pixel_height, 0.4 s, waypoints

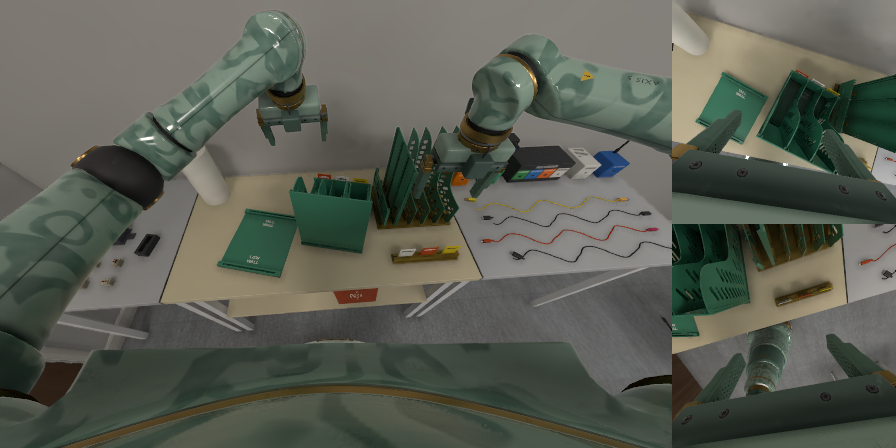R 228 344 316, 0 100 0, 100 0 2, 110. L -90 321 465, -2 94 34, 99 -2 11, 110. Base. Head -1 56. Camera 730, 0 83 56, 100 0 0

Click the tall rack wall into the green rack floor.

R446190386 L292150382490494501500
